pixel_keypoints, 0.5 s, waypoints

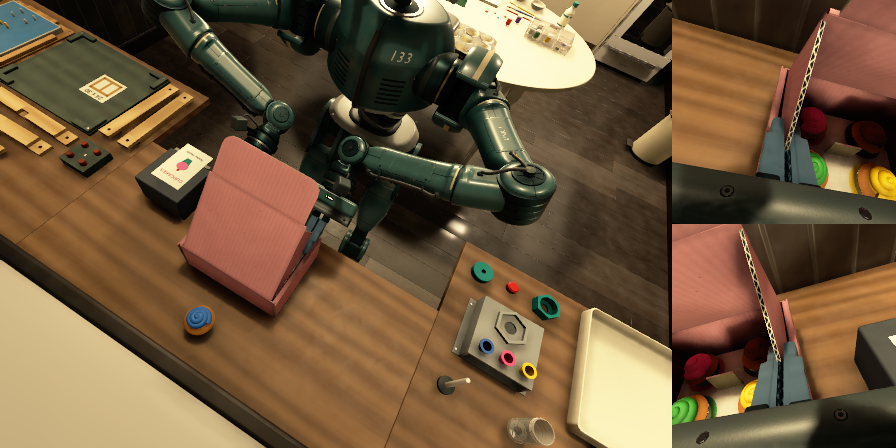R -233 -56 696, -52 84 -15, -85 -50 17, 2. L -62 44 664, -49 87 1, -87 -49 10, 2. Base. Camera 715, 16 -50 -85

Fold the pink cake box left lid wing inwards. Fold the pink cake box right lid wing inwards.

R420390500393464499383454500 L497453500461525502475537500 B500500500
